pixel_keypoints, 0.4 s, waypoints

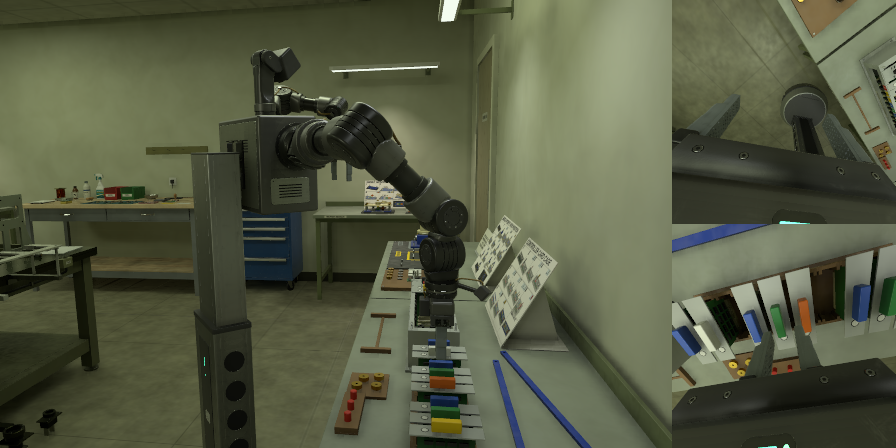R 221 266 1091, 2 99 15, -16 15 -98, 28. L 23 -191 2134, 2 99 15, 49 12 -86, 110. Base. Camera 605, -2 -99 -15

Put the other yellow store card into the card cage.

R608641347607728353607745346 L504386500
